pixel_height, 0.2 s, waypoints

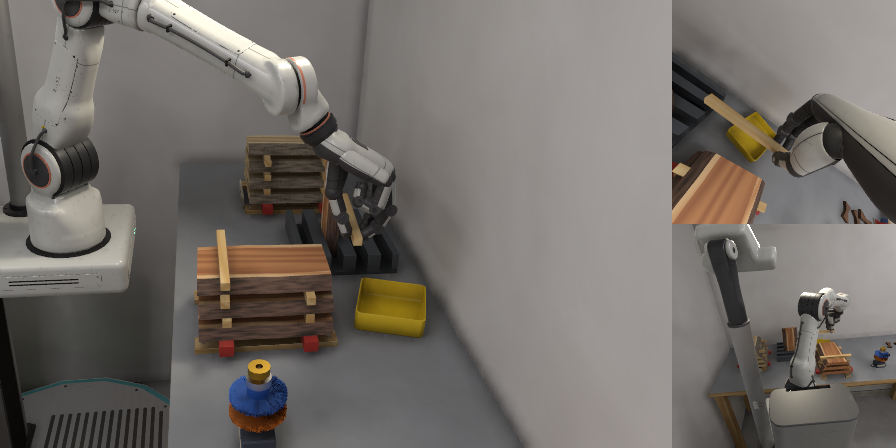R 77 524 1063, 2 100 -5, 98 -1 18, 11, tips 21 49 177, 34 83 178, 9 81 178, -14 60 79, -31 60 73. Base. Camera 741, 3 44 90, 100 -8 0

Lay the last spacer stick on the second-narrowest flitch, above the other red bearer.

R329235210500500501489t502512496i499495498m500493498r500500500l501500500 B500500500
